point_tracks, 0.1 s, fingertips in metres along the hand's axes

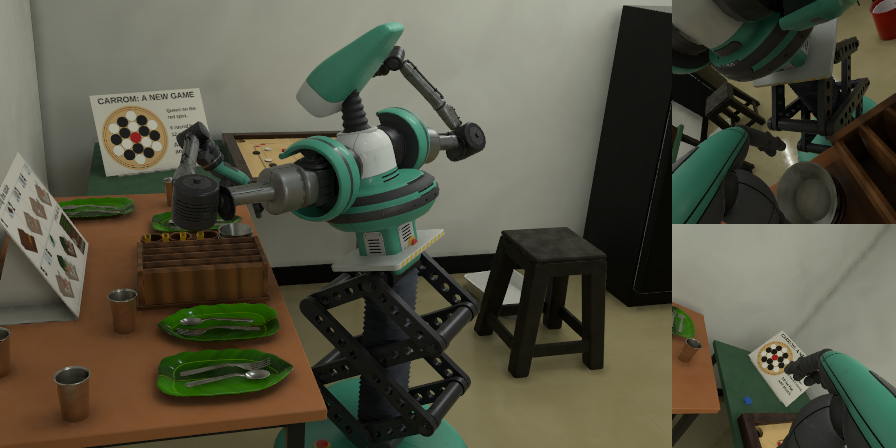R -11 -390 2279, -48 74 47, -81 -58 11, 96, tips 15 -12 123, 21 106 124, 4 106 125, -13 107 122, -28 104 102. L -253 -28 1918, -6 94 35, -97 4 -26, 96, tips 15 11 123, 24 -103 125, 6 -106 126, -10 -40 66, -22 -39 60. Base. Camera 816, 4 -93 -36
0: (350.9, 59.7, 2.223)
1: (347.1, 104.3, 2.273)
2: (316.0, 82.5, 2.285)
3 thumb: (0.015, -0.012, 0.123)
4 index: (0.021, 0.106, 0.124)
5 middle: (0.004, 0.106, 0.125)
6 ring: (-0.013, 0.107, 0.122)
7 little: (-0.028, 0.104, 0.102)
10: (235.6, 166.5, 1.877)
11: (212.0, 212.8, 1.904)
12: (257.8, 211.4, 1.933)
13 thumb: (0.015, 0.011, 0.123)
14 index: (0.024, -0.103, 0.125)
15 middle: (0.006, -0.106, 0.126)
16 ring: (-0.010, -0.040, 0.066)
17 little: (-0.022, -0.039, 0.060)
base: (0.000, 0.000, 0.000)

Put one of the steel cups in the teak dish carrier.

0: (350.9, 59.6, 2.223)
1: (347.1, 104.2, 2.273)
2: (316.1, 82.5, 2.285)
10: (233.4, 163.2, 1.868)
11: (210.3, 209.8, 1.886)
12: (250.2, 209.0, 1.926)
13 thumb: (0.015, 0.003, 0.124)
14 index: (0.024, -0.096, 0.125)
15 middle: (0.006, -0.094, 0.125)
16 ring: (-0.010, -0.041, 0.065)
17 little: (-0.021, -0.039, 0.060)
